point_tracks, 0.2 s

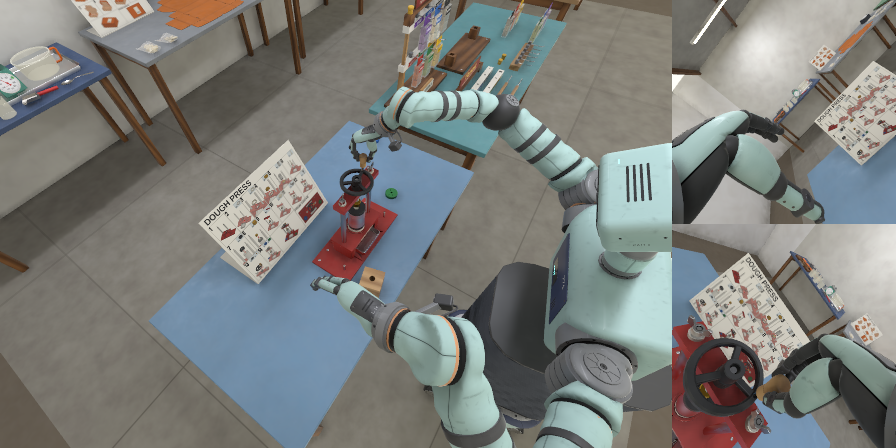R 76 -188 893, 5 56 83, -94 -26 23, 16, tips 13 23 104, 18 52 106, 4 52 105. L 10 132 535, -29 31 91, 76 65 2, 81, tips 13 10 103, 18 -89 104, 3 -89 105. Base. Camera 1019, -5 -55 -83
0: (362.9, 122.0, 0.793)
1: (367.9, 158.2, 0.889)
2: (355.7, 155.4, 0.897)
3: (0.013, 0.023, 0.104)
4: (0.018, 0.052, 0.106)
5: (0.004, 0.052, 0.105)
10: (367.8, 292.7, 0.427)
11: (363.3, 319.6, 0.536)
12: (318.3, 281.5, 0.535)
13: (0.013, 0.010, 0.103)
14: (0.018, -0.089, 0.104)
15: (0.003, -0.089, 0.105)
base: (0.000, 0.000, 0.000)

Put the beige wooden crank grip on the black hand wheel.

0: (362.6, 123.0, 0.796)
1: (365.1, 158.5, 0.893)
2: (357.9, 156.8, 0.898)
3: (0.015, 0.040, 0.099)
4: (0.017, 0.039, 0.102)
5: (0.004, 0.048, 0.103)
14: (0.018, -0.089, 0.105)
15: (0.004, -0.089, 0.105)
